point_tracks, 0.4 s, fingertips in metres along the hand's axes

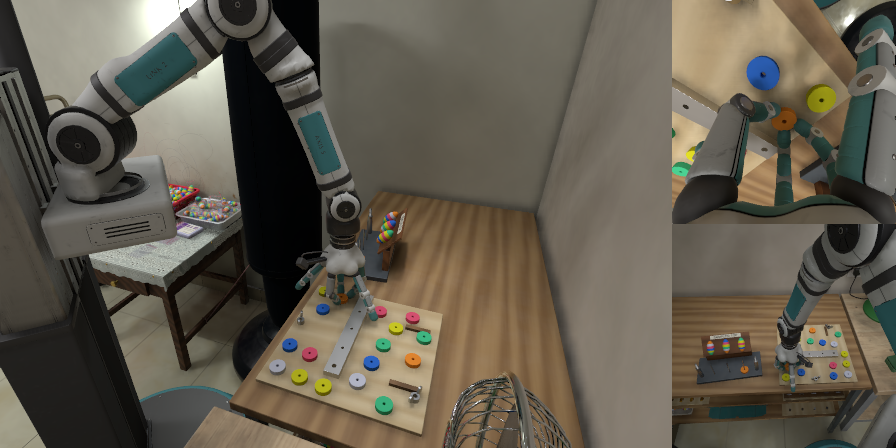R 15 177 931, 0 89 46, 54 -39 75, 25, tips 0 -21 145, 106 -35 135, 12 16 146, -12 17 145, -105 -34 136. Camera 612, 1 -89 -46
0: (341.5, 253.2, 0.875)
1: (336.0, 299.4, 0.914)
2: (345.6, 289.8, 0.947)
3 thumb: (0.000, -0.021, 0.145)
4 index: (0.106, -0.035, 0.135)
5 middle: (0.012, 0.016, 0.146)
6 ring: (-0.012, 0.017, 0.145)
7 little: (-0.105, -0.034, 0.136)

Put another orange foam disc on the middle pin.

0: (341.8, 247.1, 0.870)
1: (338.0, 292.2, 0.914)
2: (344.3, 286.2, 0.936)
3 thumb: (0.000, -0.014, 0.142)
4 index: (0.100, -0.033, 0.140)
5 middle: (0.009, 0.011, 0.143)
6 ring: (-0.008, 0.012, 0.143)
7 little: (-0.099, -0.032, 0.141)
